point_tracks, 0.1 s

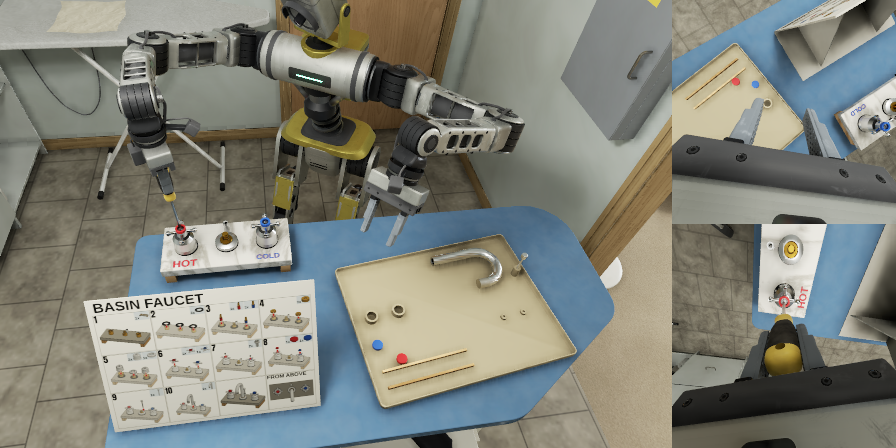R -370 -91 1034, -4 64 77, 50 68 -54, 31. L 86 18 964, -32 86 41, -81 -47 34, 50. Base. Camera 1040, 5 -64 -76
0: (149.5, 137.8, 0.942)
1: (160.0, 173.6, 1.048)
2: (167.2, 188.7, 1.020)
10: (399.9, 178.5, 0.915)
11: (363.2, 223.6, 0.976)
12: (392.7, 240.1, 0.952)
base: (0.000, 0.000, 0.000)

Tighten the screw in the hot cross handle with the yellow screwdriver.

0: (150.1, 137.7, 0.941)
1: (157.1, 176.9, 1.039)
2: (170.9, 185.0, 1.026)
10: (400.0, 178.5, 0.915)
11: (363.2, 223.6, 0.976)
12: (392.7, 240.1, 0.952)
